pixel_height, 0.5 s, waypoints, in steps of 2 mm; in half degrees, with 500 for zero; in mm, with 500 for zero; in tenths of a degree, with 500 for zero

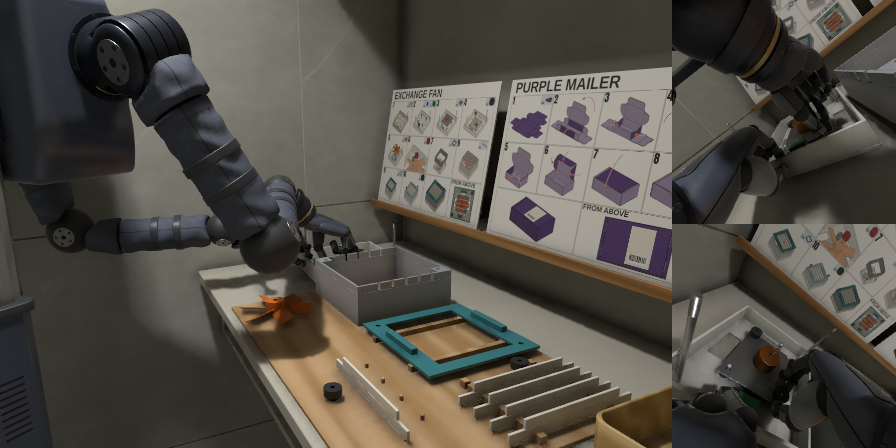R -9 351 1153, 12 99 5, 94 -13 31, 17, tips 15 31 124, 24 63 125, 6 64 125, -10 40 63, -21 39 57. L -91 366 1199, 41 86 28, -69 50 -52, 0, tips 13 -52 119, 16 -62 124, 7 -45 63, -10 -43 56, -22 -42 51. Base. Camera 1189, -1 22 98, 100 3 0

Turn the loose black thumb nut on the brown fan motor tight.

R335262419499541499506t500498500i500503501m500503500l500500500 L301268406501500502500t512473481i515554458r500500500l500500500 B500500499
